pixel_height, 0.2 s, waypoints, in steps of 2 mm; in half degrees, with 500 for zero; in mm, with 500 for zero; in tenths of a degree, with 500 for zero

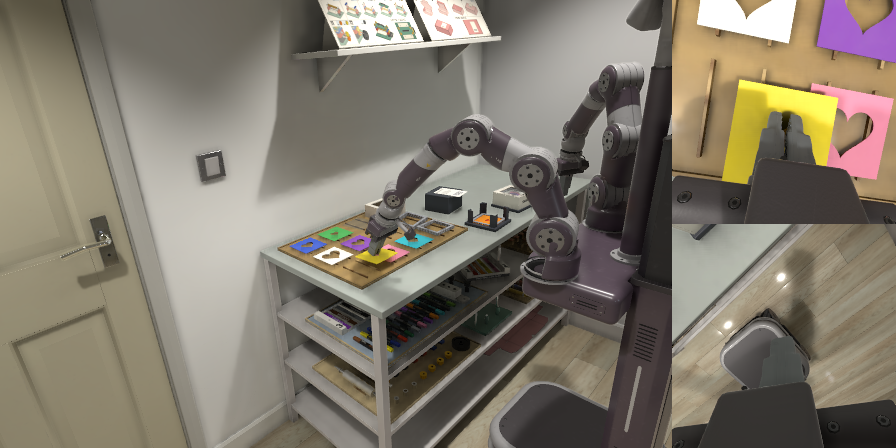R 774 530 1485, -3 99 10, 98 0 21, 0. L 73 590 1240, -29 91 31, 74 0 67, 7. Base. Camera 1445, -3 37 93, 100 8 0

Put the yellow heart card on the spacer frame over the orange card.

R562190457500500500500 L388242431496500496502 B500500500
